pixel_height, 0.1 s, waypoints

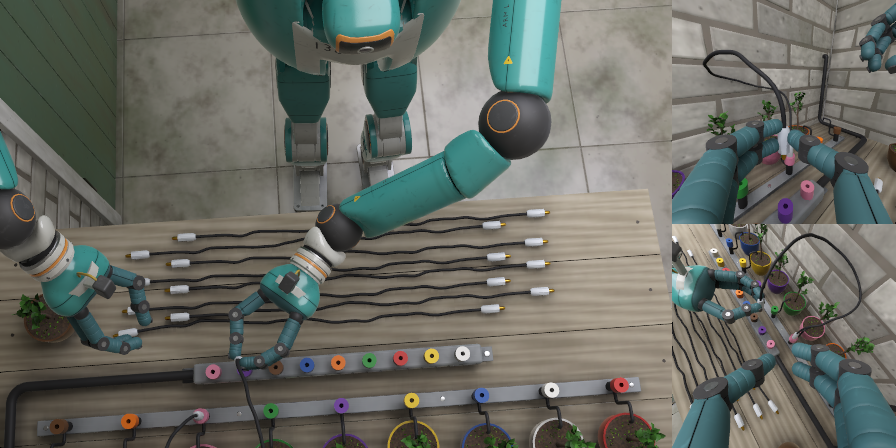R -267 970 125, 47 77 -43, -43 -23 -87, 17, tips 0 -18 145, 12 16 146, -12 16 147. L -131 1055 97, -59 1 -81, -81 4 59, 5, tips 0 12 144, 12 -10 146, -12 -11 147. Base. Camera 1221, 0 96 27, 100 0 0

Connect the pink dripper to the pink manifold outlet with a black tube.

R080318242520485531499t500500500i500500500m500501499 L221351155501500500495t500477488i500518491m500520491 B500500500
